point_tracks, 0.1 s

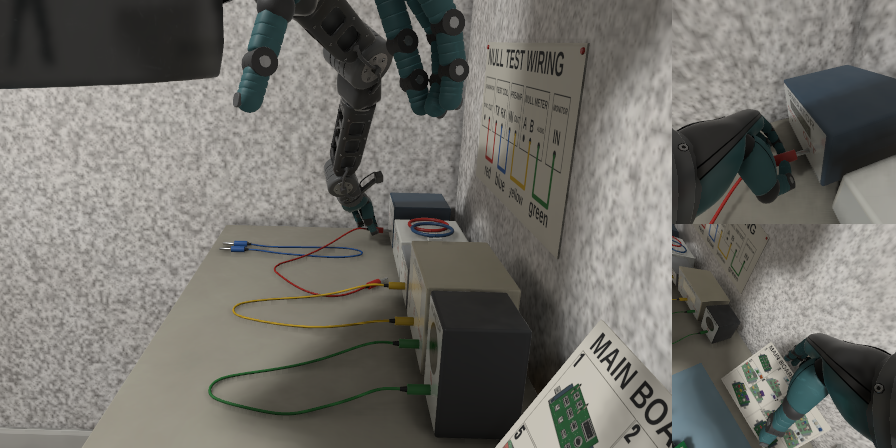R 5 -81 367, -1 99 17, 93 -5 35, 96, tips 15 -12 123, 21 106 124, 4 106 125, -13 107 122. L 103 25 1513, 40 88 27, -1 30 -95, 3, tips 18 -33 106, 19 -58 108, 7 -45 64, -10 -43 57. Base. Camera 495, 2 -96 -30
0: (344.3, -115.9, 0.347)
1: (250.4, 90.7, 0.346)
2: (424.6, 95.4, 0.387)
3: (0.015, -0.012, 0.123)
4: (0.021, 0.106, 0.124)
5: (0.004, 0.106, 0.125)
6: (-0.013, 0.107, 0.122)
10: (357.0, 190.8, 1.480)
11: (375.3, 234.1, 1.501)
12: (374.8, 231.2, 1.524)
13: (0.018, -0.033, 0.106)
14: (0.019, -0.058, 0.108)
15: (0.007, -0.045, 0.064)
16: (-0.010, -0.043, 0.057)
base: (0.000, 0.000, 0.000)

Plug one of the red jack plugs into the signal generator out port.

0: (344.8, -116.1, 0.347)
1: (250.9, 90.5, 0.346)
2: (425.0, 95.2, 0.387)
10: (358.7, 190.8, 1.480)
11: (376.9, 233.9, 1.503)
12: (376.5, 231.4, 1.522)
13: (0.018, -0.041, 0.102)
14: (0.020, -0.049, 0.103)
